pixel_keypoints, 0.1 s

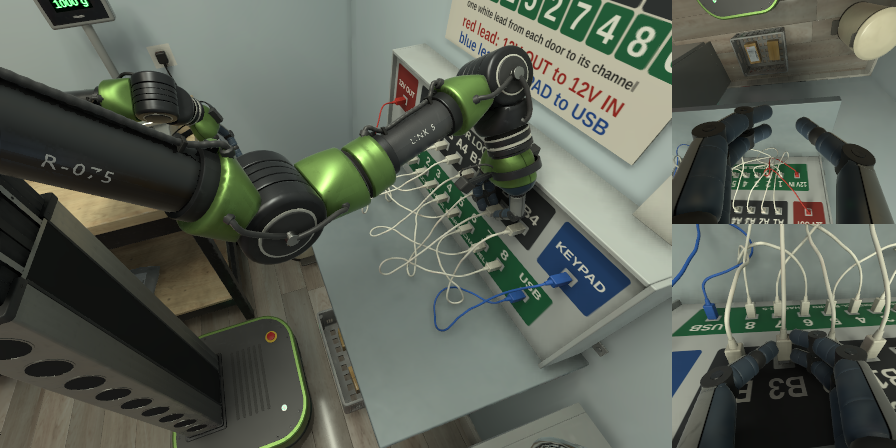R 289 -30 585, 22 50 84, -39 -74 55, 10, tips 0 -14 145, 12 14 146, -12 13 147. L -247 -162 796, 42 56 72, -10 -76 64, 24, tips 0 21 146, 12 -20 146, -12 -20 146. Base. Camera 657, -5 -64 -76

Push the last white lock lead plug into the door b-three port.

R673409501661479506654468496t500528484i500476488m500475487 L367346500402395497400409503t500500500i500500500m500500500 B500500500
